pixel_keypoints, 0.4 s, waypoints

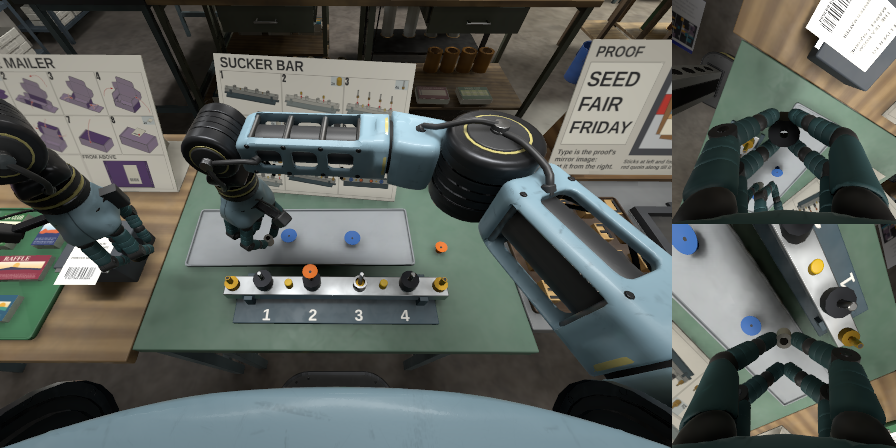R -143 17 526, 0 54 84, -55 70 -45, 11, tips 19 -13 130, 19 14 130, -19 6 128, -19 -6 128. L -327 38 447, 0 54 84, -50 -73 46, 8, tips 18 12 130, 19 -12 130, -19 -12 130, -19 11 130. Base. Head 0 57. Camera 561, 0 -54 -84

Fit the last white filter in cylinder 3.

R463460342474519371469534375t500510496i500485494m500492496r500508496 L239467499298527495300541503t499495498i503508497m503508496r503492496 B500500500 E499500
